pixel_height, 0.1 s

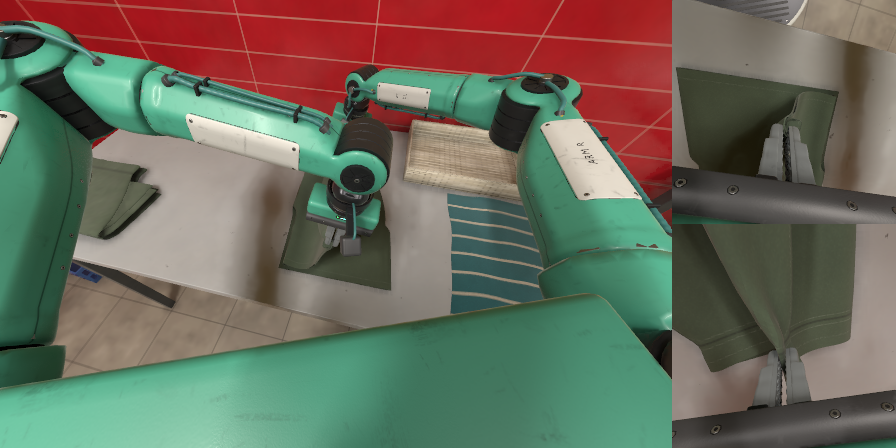R 26 478 673, -21 96 18, -95 -25 18, 6. L -6 391 242, -19 98 4, -96 -19 20, 4. Base. Head -9 54. Camera 549, 0 82 58, 100 0 0

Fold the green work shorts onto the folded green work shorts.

R345144063502499510499 L343246134502500509496 B500500500 E500500
